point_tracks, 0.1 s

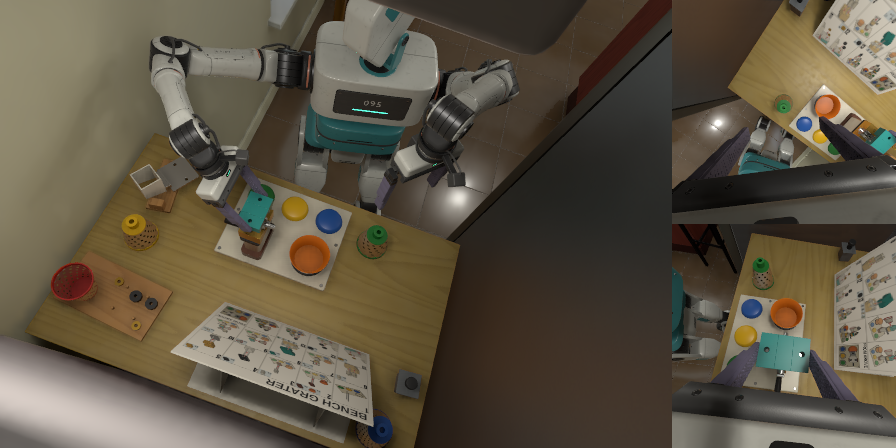R -200 -33 1046, 33 51 79, -32 85 -41, 87. L 156 -72 950, -13 40 91, -88 37 -29, 128. Base. Camera 1171, 13 -40 -91
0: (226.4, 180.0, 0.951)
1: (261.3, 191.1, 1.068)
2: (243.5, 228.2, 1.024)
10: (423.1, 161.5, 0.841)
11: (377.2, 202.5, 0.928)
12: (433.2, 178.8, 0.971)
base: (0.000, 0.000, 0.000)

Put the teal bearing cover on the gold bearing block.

0: (226.6, 181.1, 0.955)
1: (260.5, 193.9, 1.071)
2: (244.6, 227.0, 1.031)
10: (423.1, 161.4, 0.841)
11: (377.2, 202.4, 0.928)
12: (433.2, 178.7, 0.971)
